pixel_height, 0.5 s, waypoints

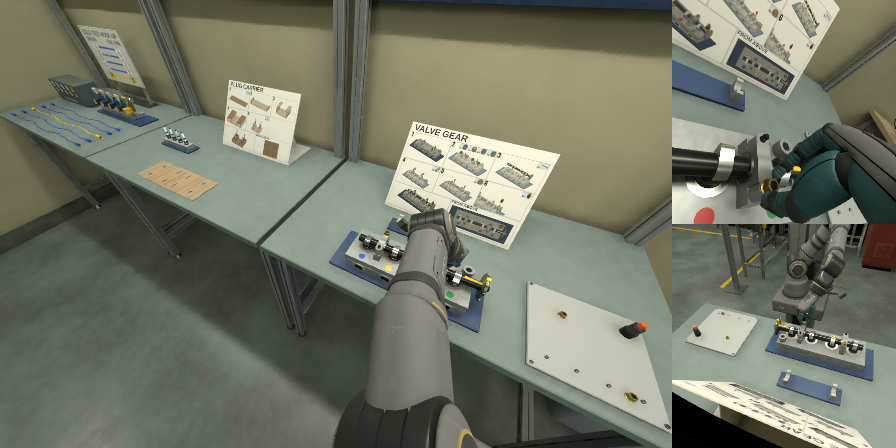R 256 487 334, 0 100 0, 93 0 36, 8, tips 12 24 104, 15 51 106, 5 38 53. Base. Camera 596, 0 71 71, 100 0 0

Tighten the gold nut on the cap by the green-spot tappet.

R441268107500370500504t501498500i499505500m500499509
